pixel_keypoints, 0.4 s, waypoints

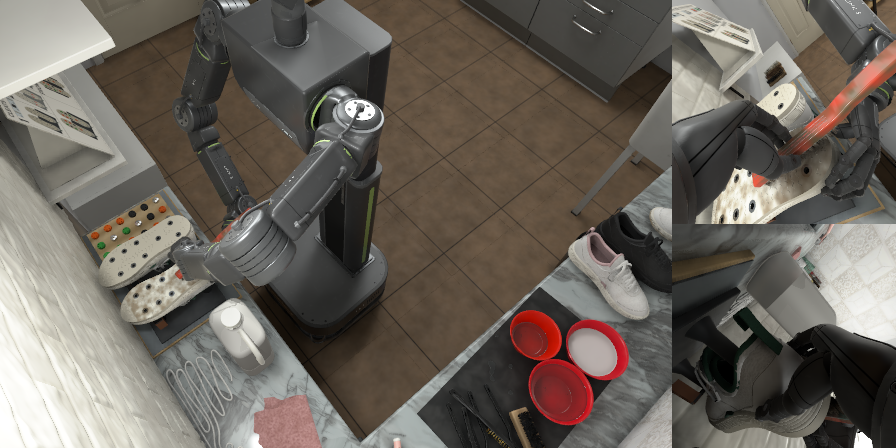R -340 120 1247, -77 51 -37, 63 68 -38, 65, tips 13 -3 104, 18 72 105, 4 77 106, -10 77 102, -22 76 91. L -347 87 1180, 4 46 89, 70 63 -35, 13, tips 15 -26 104, 18 -52 105, 5 -52 105, -9 -36 47, -18 -35 43. Base. Camera 1271, 0 -49 -87

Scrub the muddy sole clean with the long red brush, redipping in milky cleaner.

R409531499364553497377581502t496537497i499482498m500491500r500494500l501499500 L330538490350571493345563489t500477490i500513496m500511495r500501500l500500500 B500500500
